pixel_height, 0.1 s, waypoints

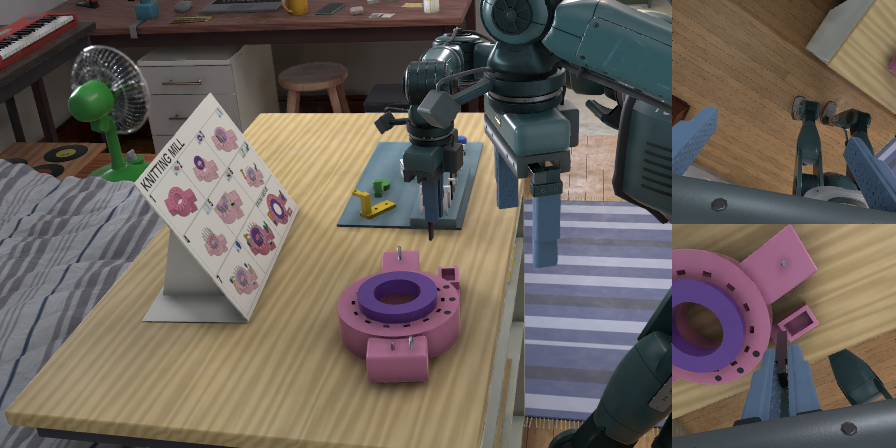R 88 647 1260, -1 100 1, 45 0 89, 8. L 138 413 766, 0 100 0, -11 0 99, 110. Base. Camera 800, -5 46 89, 100 10 0

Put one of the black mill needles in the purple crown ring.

R435218154500499500497 L523221387 B500500500
